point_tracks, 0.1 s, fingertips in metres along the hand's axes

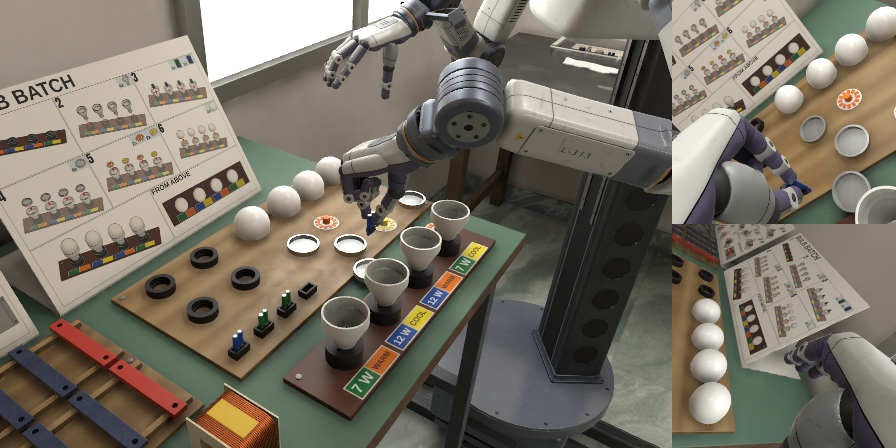R 47 -256 1065, -31 87 39, -83 -5 -55, 96, tips 15 -12 123, 21 106 124, 4 106 125, -13 107 122, -28 104 102. L 48 -15 763, -8 81 58, 81 39 -44, 0, tips 15 -38 124, 17 -55 126, 6 -44 65, -10 -41 58, -21 -39 53. Base. Camera 1358, 1 -84 -55
0: (382.2, 22.2, 1.019)
1: (384.3, 92.2, 1.098)
2: (334.3, 80.6, 1.033)
3 thumb: (0.015, -0.012, 0.123)
4 index: (0.021, 0.106, 0.124)
5 middle: (0.004, 0.106, 0.125)
6 ring: (-0.013, 0.107, 0.122)
7 little: (-0.028, 0.104, 0.102)
10: (381.9, 130.8, 0.693)
11: (377.0, 214.7, 0.758)
12: (364.5, 209.1, 0.767)
13 thumb: (0.015, -0.038, 0.124)
14 index: (0.017, -0.055, 0.126)
15 middle: (0.006, -0.044, 0.065)
16 ring: (-0.010, -0.041, 0.058)
17 little: (-0.021, -0.039, 0.053)
base: (0.000, 0.000, 0.000)

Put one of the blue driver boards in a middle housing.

0: (382.1, 22.3, 1.019)
1: (384.2, 92.2, 1.098)
2: (334.2, 80.6, 1.033)
10: (420.2, 121.2, 0.697)
11: (412.3, 205.3, 0.763)
12: (399.3, 199.7, 0.772)
13 thumb: (0.016, -0.049, 0.120)
14 index: (0.018, -0.044, 0.122)
15 middle: (0.006, -0.044, 0.064)
16 ring: (-0.010, -0.041, 0.057)
17 little: (-0.021, -0.040, 0.051)
